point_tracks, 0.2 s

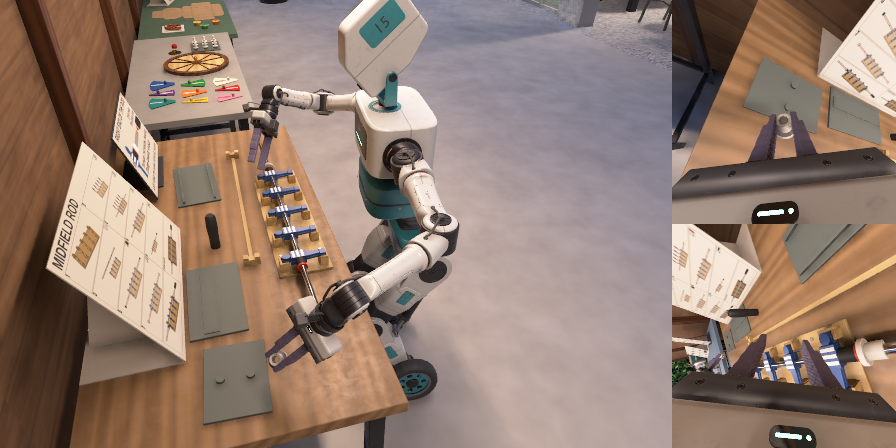R -275 -213 1778, -19 96 -18, 29 23 93, 64. L -133 301 1140, -62 59 52, -52 -80 29, 25. Base. Camera 994, -2 -81 -59
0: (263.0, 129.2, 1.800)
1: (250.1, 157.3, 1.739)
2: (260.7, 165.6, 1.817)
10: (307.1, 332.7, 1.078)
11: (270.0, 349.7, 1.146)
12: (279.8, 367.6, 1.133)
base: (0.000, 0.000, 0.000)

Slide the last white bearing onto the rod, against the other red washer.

0: (260.0, 132.4, 1.782)
1: (248.4, 160.5, 1.717)
2: (255.5, 168.9, 1.799)
10: (313.9, 332.4, 1.080)
11: (280.8, 353.4, 1.149)
12: (286.1, 360.9, 1.146)
